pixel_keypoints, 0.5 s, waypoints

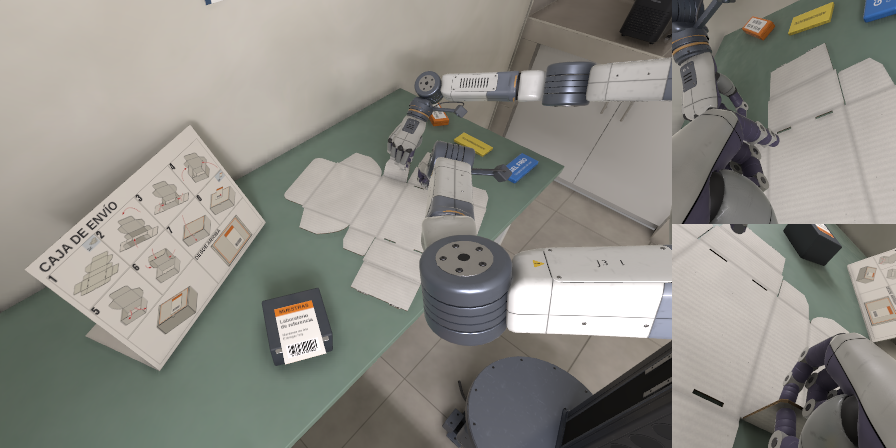R 191 -156 1098, -8 75 66, -54 52 -66, 0, tips 17 40 105, 20 55 105, 6 44 67, -9 40 60, -21 40 54. L 237 -59 915, 0 65 76, -17 75 -64, 71, tips 16 12 123, 15 -105 124, 6 -44 74, -10 -40 66, -21 -39 60. Base. Camera 764, 0 -66 -75

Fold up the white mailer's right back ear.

R577362495570417498568424491t504517490i501485493m500501497r500501498l500501497 L611402501600484498600440503t500500501i500500500m500500500r500500500l500500500
